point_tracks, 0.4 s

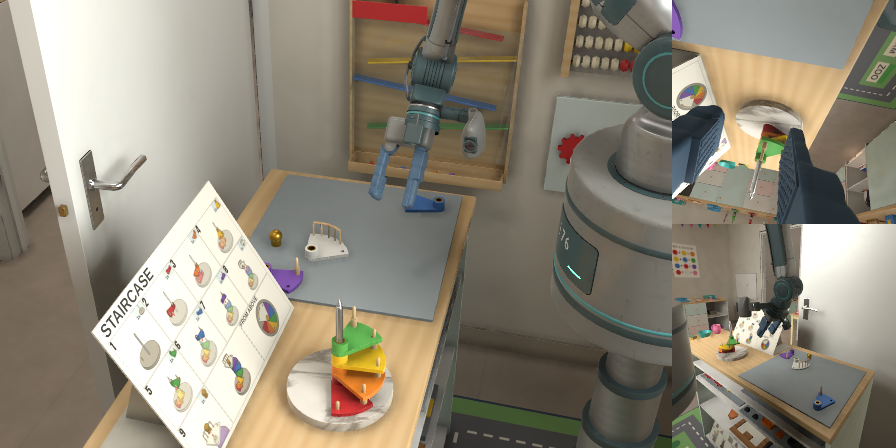R 125 -42 1558, -22 97 -6, 92 19 -33, 46. Base. Camera 1044, -1 -83 -56
0: (417.8, 136.4, 1.565)
1: (386.3, 196.6, 1.569)
2: (420.9, 203.3, 1.546)
base: (0.000, 0.000, 0.000)

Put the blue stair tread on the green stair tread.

0: (445.4, 129.5, 1.647)
1: (408.8, 182.7, 1.664)
2: (438.3, 192.5, 1.630)
